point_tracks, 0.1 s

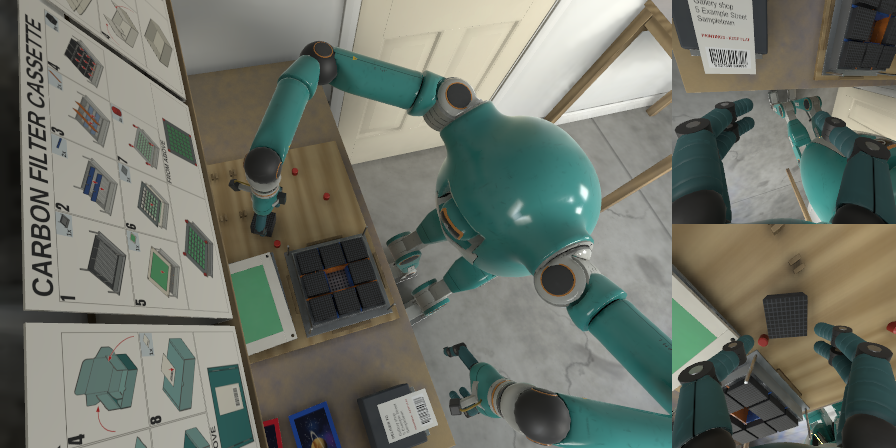R -169 -18 997, -11 41 91, 22 -88 42, 67, tips 0 -43 146, 12 41 146, -12 42 147. L 236 297 799, -24 10 97, -24 -97 4, 67, tips 0 43 145, 12 -42 147, -12 -42 147. Base. Camera 1004, 11 -41 -91
0: (264.6, 192.5, 0.888)
1: (261.7, 231.2, 0.978)
2: (271.8, 200.6, 1.015)
3: (0.000, -0.043, 0.146)
4: (0.012, 0.041, 0.146)
5: (-0.012, 0.042, 0.147)
10: (491.1, 390.7, 0.683)
11: (448.4, 350.8, 0.800)
12: (459.4, 394.2, 0.797)
13: (0.000, 0.043, 0.145)
14: (0.012, -0.042, 0.147)
15: (-0.012, -0.042, 0.147)
base: (0.000, 0.000, 0.000)

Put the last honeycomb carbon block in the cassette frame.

0: (258.4, 191.7, 0.899)
1: (256.8, 230.3, 0.989)
2: (265.7, 199.5, 1.026)
4: (0.012, 0.042, 0.146)
10: (491.1, 390.7, 0.683)
11: (448.5, 350.9, 0.801)
12: (459.4, 394.2, 0.797)
13: (0.000, 0.042, 0.146)
